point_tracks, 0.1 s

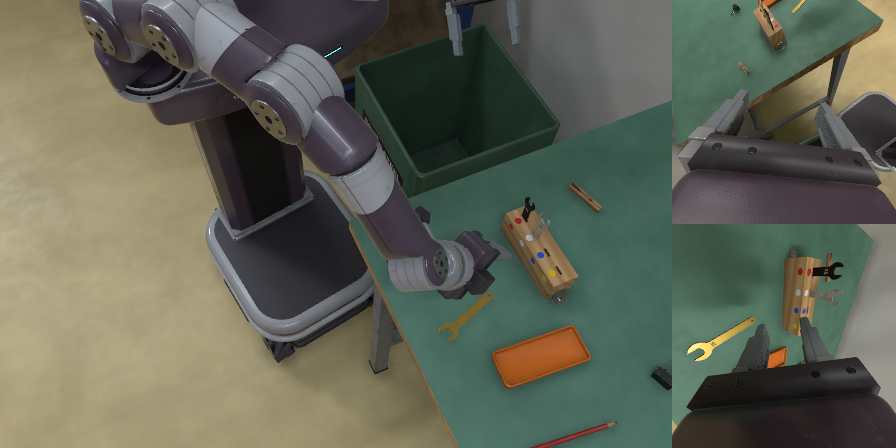R 244 65 990, 62 5 78, 54 -75 -37, 44. L 272 -327 1137, 16 97 17, -88 6 47, 94. Camera 1005, -3 -49 -87
0: (454.1, 264.4, 0.896)
1: (477.1, 279.0, 1.002)
2: (502.6, 249.4, 0.978)
10: (477.2, -26.2, 1.116)
11: (454.7, 48.7, 1.164)
12: (517.2, 36.4, 1.110)

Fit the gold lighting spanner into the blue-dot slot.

0: (445.3, 277.2, 0.896)
1: (465.3, 286.0, 1.006)
2: (498.4, 267.4, 0.974)
10: (477.1, -26.3, 1.116)
11: (454.6, 48.7, 1.164)
12: (517.1, 36.2, 1.110)
